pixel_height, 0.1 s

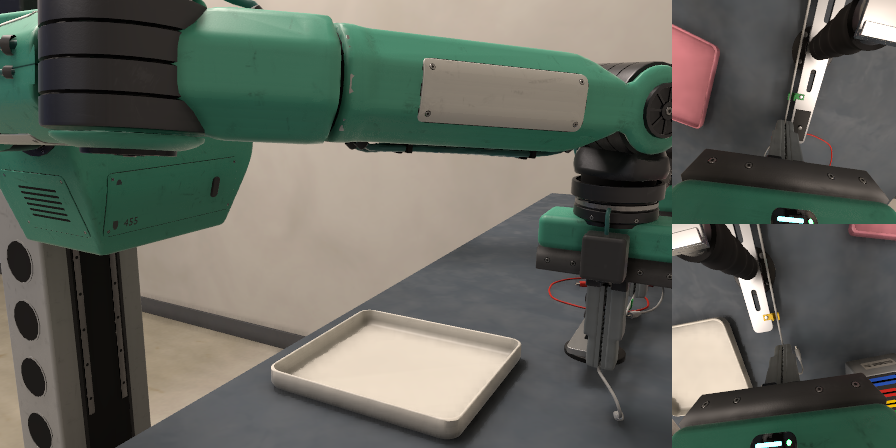R 229 224 496, 1 100 2, 84 1 -54, 0. L 346 224 680, 0 100 0, -84 0 54, 1. Base. Camera 274, 0 21 98, 100 1 0

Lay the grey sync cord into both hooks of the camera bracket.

R601352049499501500499 L635284049501500500499 B500500500
